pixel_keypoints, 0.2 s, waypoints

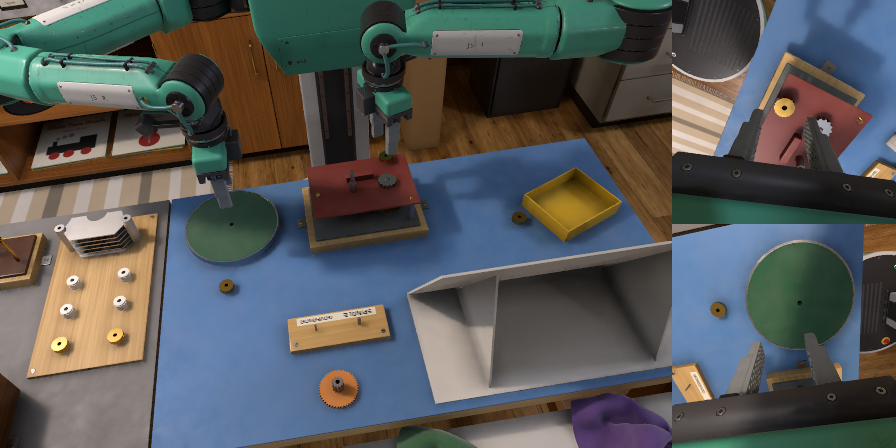R -188 -58 924, 6 65 76, -14 -75 65, 44. L 87 -153 980, 8 65 75, 42 67 -62, 44. Base. Camera 784, -7 -65 -76

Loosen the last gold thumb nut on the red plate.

R372368501 L546294508 B500500500
